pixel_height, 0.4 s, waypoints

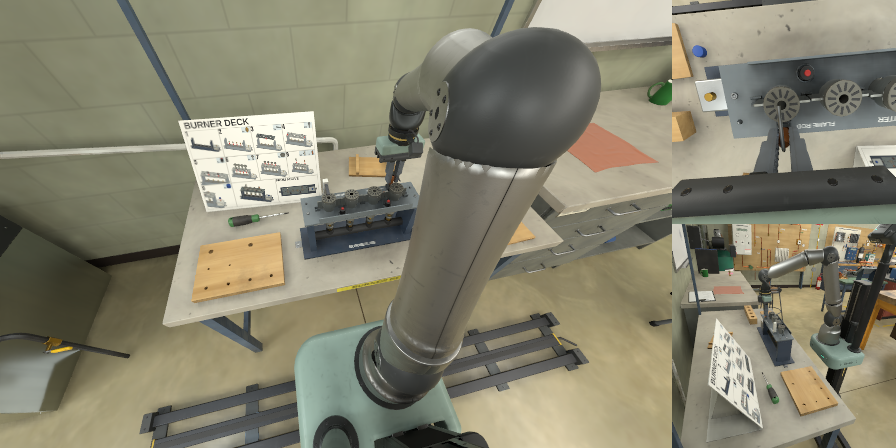R 160 438 498, 0 100 -4, -98 0 -21, 12. Base. Camera 635, 0 80 60, 100 0 0

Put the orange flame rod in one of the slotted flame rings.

R391178190500500500489 B500501500
